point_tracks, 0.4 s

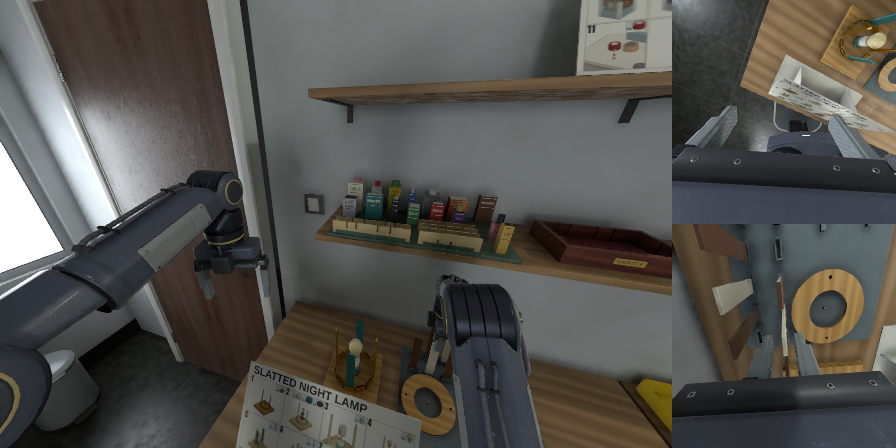R 329 387 727, 0 91 41, -31 39 -87, 24. L -210 145 484, 0 91 41, 100 -2 5, 110. Base. Camera 1592, 0 -91 -41
0: (443.8, 314.8, 0.678)
1: (435.8, 336.8, 0.746)
2: (437.0, 348.3, 0.708)
10: (226.6, 241.3, 0.434)
11: (268.1, 289.0, 0.487)
12: (206.8, 291.1, 0.481)
base: (0.000, 0.000, 0.000)

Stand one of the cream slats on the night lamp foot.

0: (443.1, 317.3, 0.680)
1: (435.4, 341.7, 0.739)
2: (436.0, 347.0, 0.722)
10: (226.4, 241.3, 0.434)
11: (268.0, 289.0, 0.487)
12: (206.7, 291.1, 0.481)
